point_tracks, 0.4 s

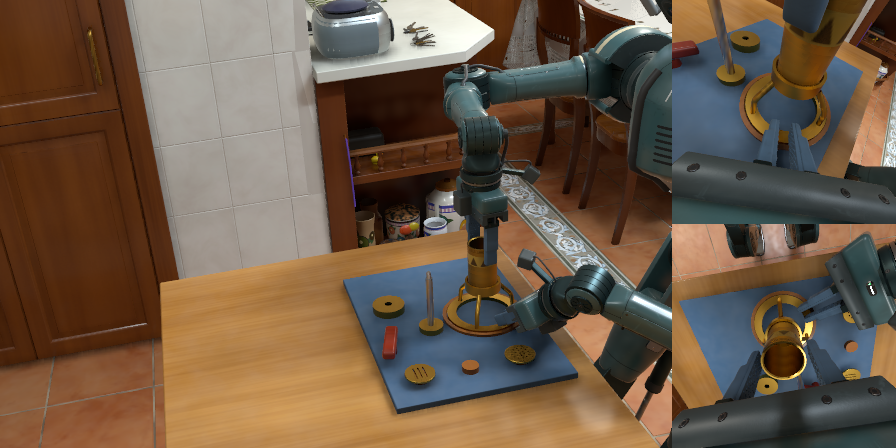R 252 43 1523, 8 89 44, 27 41 -87, 59. L 297 160 1531, -45 29 85, 78 -34 53, 14. Base. Camera 1705, -9 -89 -45
0: (480.2, 184.4, 1.470)
1: (471.8, 238.1, 1.557)
2: (490.6, 257.9, 1.488)
10: (551.4, 300.8, 1.429)
11: (512.7, 311.5, 1.540)
12: (499.3, 319.3, 1.522)
base: (0.000, 0.000, 0.000)

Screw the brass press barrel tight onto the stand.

0: (479.8, 184.7, 1.470)
1: (458.3, 245.5, 1.538)
2: (503.4, 250.5, 1.508)
10: (551.0, 304.1, 1.432)
11: (513.3, 315.9, 1.543)
12: (499.9, 323.8, 1.525)
